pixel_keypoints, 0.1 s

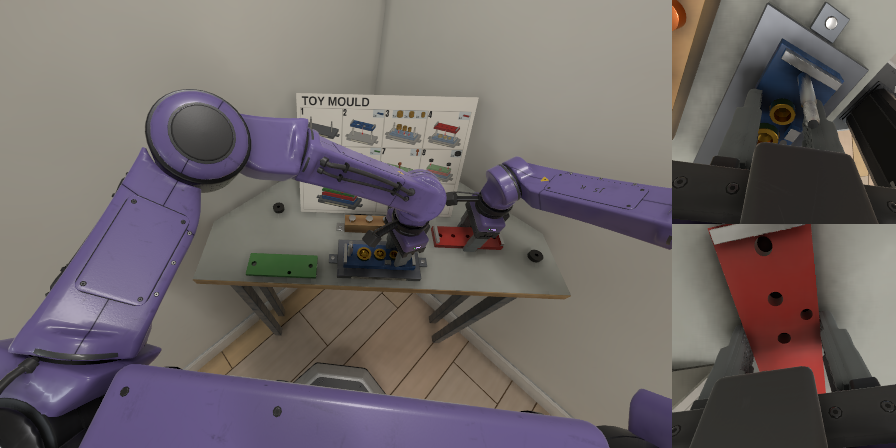R 342 32 688, 1 56 83, -4 83 -56, 58. L 143 68 625, 0 56 83, 30 79 -54, 38. Base. Camera 1423, 0 -56 -83

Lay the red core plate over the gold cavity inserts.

R656461449629491454636524460 L568483438562548443551512452 B500500500
